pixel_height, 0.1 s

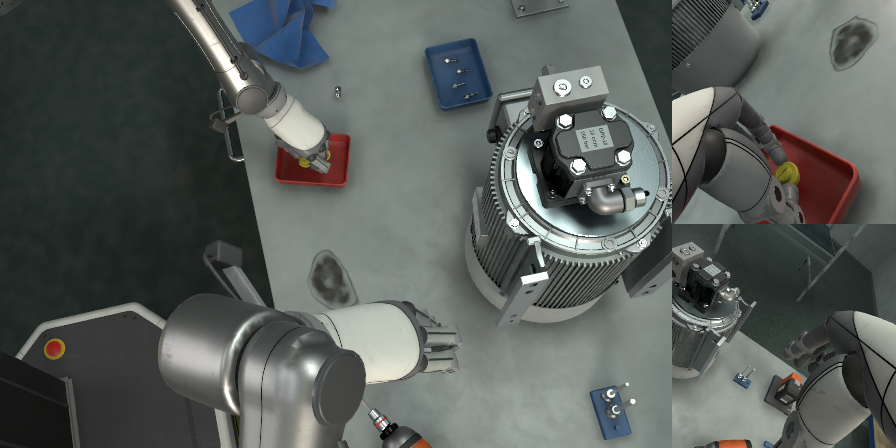R 3 816 157, 0 100 0, 98 0 22, 104, tips 9 -10 133, 25 112 135, 7 113 135, -11 113 131. L -108 1458 625, 6 100 1, -83 5 56, 11, tips 17 -31 122, 18 -69 124, 7 -48 73, -11 -45 65. Camera 1492, -4 94 33, 100 4 0

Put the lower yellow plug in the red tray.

R372351675 L306162022500500500489t500496499i501504499m500500500r500500499
